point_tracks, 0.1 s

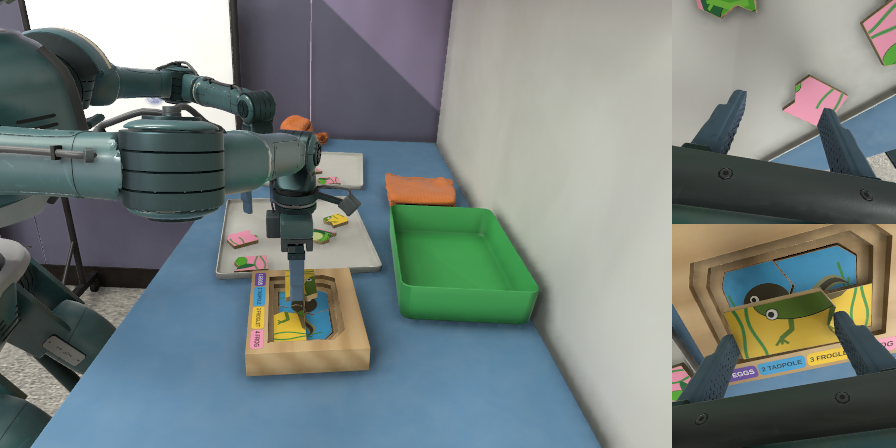R -65 87 798, -3 92 39, 11 39 -91, 86. L -163 -47 1078, -2 91 42, -65 31 -69, 66. Base. Camera 498, 3 -91 -42
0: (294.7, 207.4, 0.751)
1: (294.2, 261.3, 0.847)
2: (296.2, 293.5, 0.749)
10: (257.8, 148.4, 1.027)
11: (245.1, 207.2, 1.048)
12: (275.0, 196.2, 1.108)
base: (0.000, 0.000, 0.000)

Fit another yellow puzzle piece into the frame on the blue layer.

0: (287.3, 209.6, 0.768)
1: (287.6, 263.3, 0.859)
2: (288.7, 292.4, 0.770)
10: (255.3, 141.1, 1.085)
11: (241.7, 196.3, 1.109)
12: (273.4, 187.8, 1.161)
